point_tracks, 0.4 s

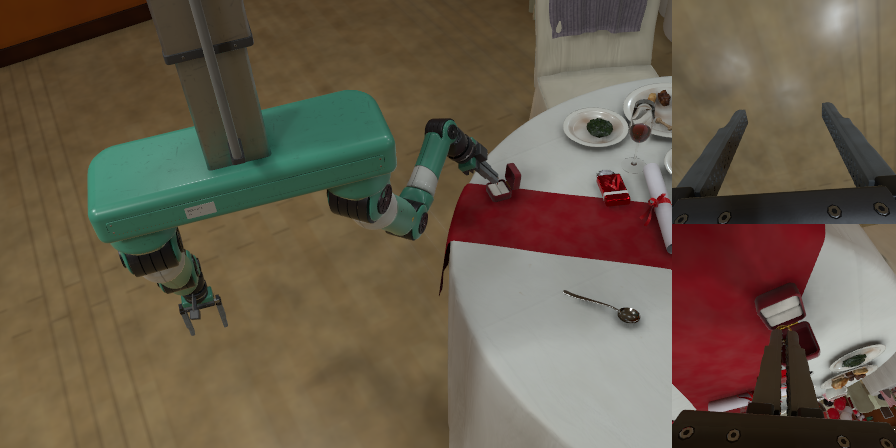R 401 -120 2000, 63 40 66, 8 -89 45, 4. L -349 281 2151, 12 70 70, -97 25 -8, 80. Base. Camera 2195, -12 -70 -70
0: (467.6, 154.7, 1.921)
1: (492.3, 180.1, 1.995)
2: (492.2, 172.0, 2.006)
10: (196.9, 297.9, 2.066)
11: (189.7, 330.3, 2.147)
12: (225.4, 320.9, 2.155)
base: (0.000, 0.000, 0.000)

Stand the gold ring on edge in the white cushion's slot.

0: (470.8, 153.9, 1.937)
1: (494.7, 180.9, 2.009)
2: (491.9, 175.8, 2.023)
10: (196.9, 297.8, 2.066)
11: (189.7, 330.2, 2.146)
12: (225.5, 320.9, 2.154)
